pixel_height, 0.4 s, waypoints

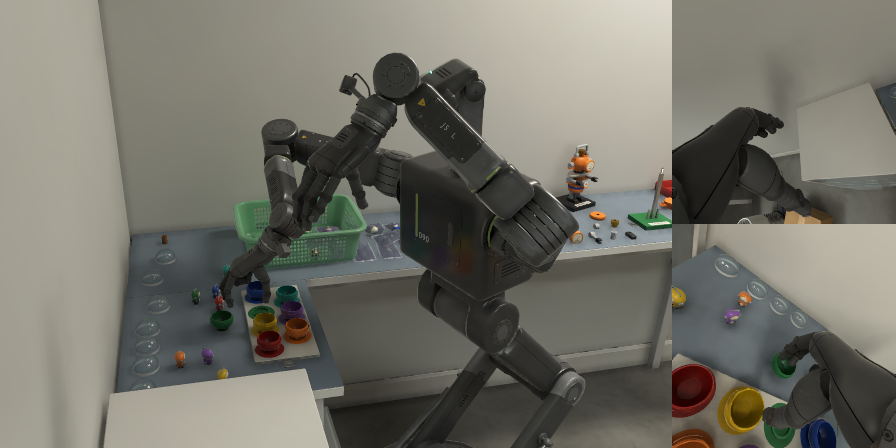R -206 861 1423, 0 100 0, -99 0 -13, 68, tips 15 5 124, 24 89 126, 6 88 126, -10 40 64, -21 39 58. L -5 436 989, 0 100 0, 84 0 54, 96, tips 15 12 123, 21 -106 124, 4 -106 125, -13 -107 122, -28 -104 102. Base. Camera 952, 0 42 91, 100 0 0

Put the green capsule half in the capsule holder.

R221302073500500500501t500500500i500500500m500501500r500500501l500500501 L330209517 B500500500
